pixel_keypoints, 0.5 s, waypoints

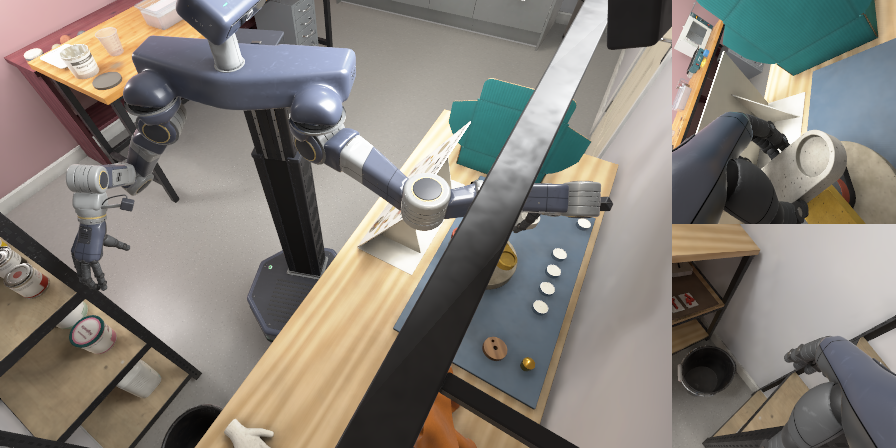R -577 109 980, 6 59 81, -22 79 -56, 96, tips 15 -12 123, 21 106 124, 4 106 125, -13 107 122, -28 104 102. L 457 -17 975, -15 59 79, 5 81 -59, 49, tips 15 -13 124, 24 -76 125, 6 -77 125, -10 -42 56, -22 -42 51. Base. Camera 1021, -6 -59 -80

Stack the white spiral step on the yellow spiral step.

R252523500 L700444506677502509670477501t502468493i499517497m499516496r500500501l500500500
